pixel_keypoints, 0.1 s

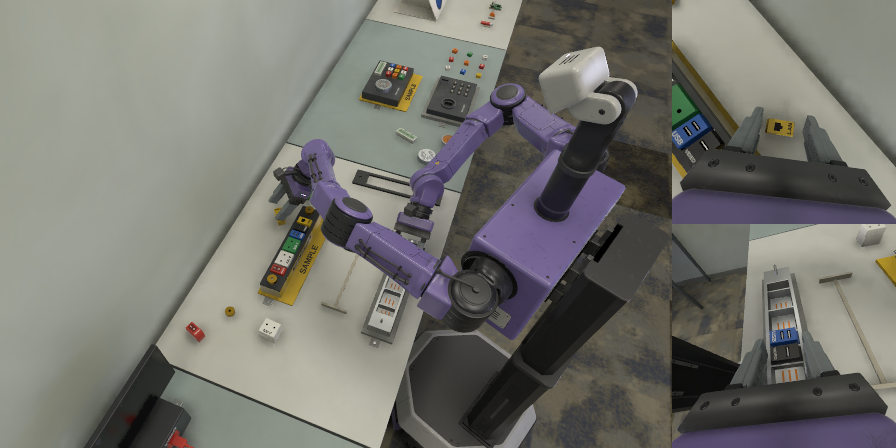R 180 98 1320, -29 96 4, -93 -29 21, 50. L -168 -47 1430, -58 64 50, -35 -75 56, 57. Base. Camera 1178, 1 -59 -80

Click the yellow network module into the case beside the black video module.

R579489500 L464437507 B500500500
